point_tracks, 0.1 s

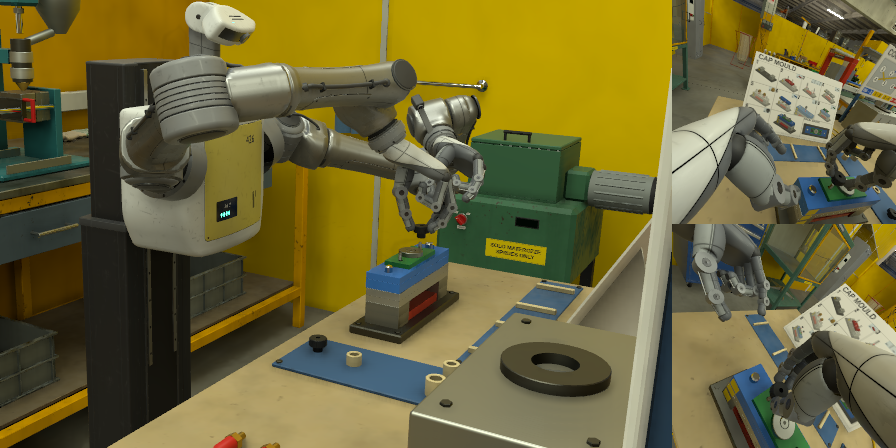R 143 -2 1393, -3 97 24, 100 2 2, 18, tips 16 33 134, 26 68 135, 7 68 135, -11 47 60. L 205 -55 1498, -36 73 -58, -91 -13 40, 30, tips 13 -18 134, 16 -83 135, 7 -47 80, -11 -43 71. Base. Camera 484, 3 -97 -24
0: (424.2, 151.0, 1.364)
1: (408.9, 221.7, 1.392)
2: (431.8, 222.3, 1.393)
3: (0.016, 0.033, 0.134)
4: (0.026, 0.068, 0.135)
5: (0.007, 0.068, 0.135)
6: (-0.011, 0.047, 0.060)
10: (467.0, 147.3, 1.567)
11: (435.6, 190.8, 1.508)
12: (462.3, 194.1, 1.487)
13: (0.013, -0.018, 0.134)
14: (0.016, -0.083, 0.135)
15: (0.007, -0.047, 0.080)
16: (-0.011, -0.043, 0.071)
base: (0.000, 0.000, 0.000)

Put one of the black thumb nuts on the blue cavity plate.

0: (423.9, 151.1, 1.362)
1: (413.0, 222.0, 1.391)
2: (427.1, 222.3, 1.391)
3: (0.015, 0.046, 0.130)
4: (0.025, 0.061, 0.133)
5: (0.007, 0.062, 0.133)
6: (-0.011, 0.046, 0.060)
10: (467.0, 147.2, 1.567)
11: (435.5, 190.8, 1.508)
12: (462.4, 194.1, 1.487)
13: (0.013, -0.017, 0.134)
15: (0.007, -0.047, 0.079)
